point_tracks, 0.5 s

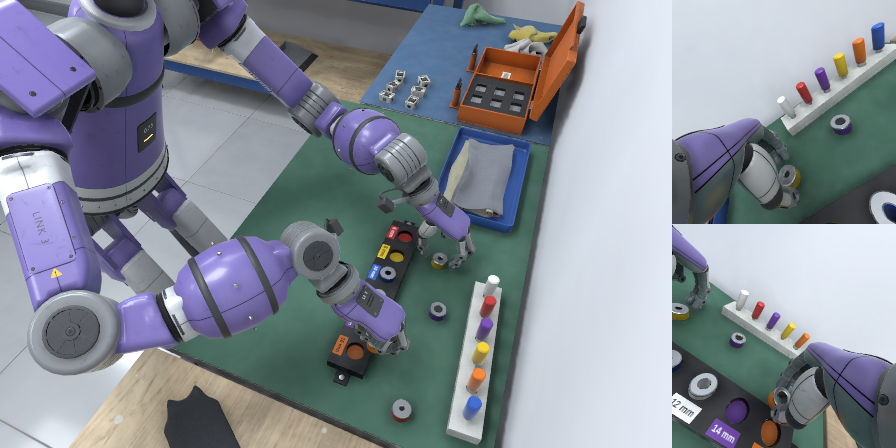R 66 187 752, 0 69 73, 92 28 -27, 22, tips 15 28 124, 23 65 125, 6 65 125, -10 44 55. L 202 62 904, 0 69 73, -92 -28 27, 41, tips 15 -19 125, 23 -75 126, 6 -75 125, -10 -40 66. Base. Camera 731, 0 -68 -73
0: (380.7, 296.0, 0.665)
1: (363.3, 333.7, 0.758)
2: (388.0, 342.8, 0.746)
3: (0.015, 0.028, 0.124)
4: (0.023, 0.065, 0.125)
5: (0.006, 0.065, 0.125)
6: (-0.010, 0.044, 0.055)
10: (449.8, 211.2, 0.817)
11: (423.5, 249.9, 0.912)
12: (454.3, 259.3, 0.896)
13: (0.015, -0.019, 0.125)
14: (0.023, -0.075, 0.126)
15: (0.006, -0.075, 0.125)
16: (-0.010, -0.040, 0.066)
base: (0.000, 0.000, 0.000)

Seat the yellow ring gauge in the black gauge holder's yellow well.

0: (361.6, 297.0, 0.665)
1: (350.6, 336.1, 0.756)
2: (366.5, 342.0, 0.749)
3: (0.016, 0.041, 0.120)
4: (0.022, 0.056, 0.123)
5: (0.006, 0.060, 0.124)
10: (448.8, 214.9, 0.823)
11: (424.4, 253.4, 0.918)
12: (451.9, 261.8, 0.903)
13: (0.015, -0.023, 0.124)
14: (0.023, -0.072, 0.126)
15: (0.006, -0.073, 0.125)
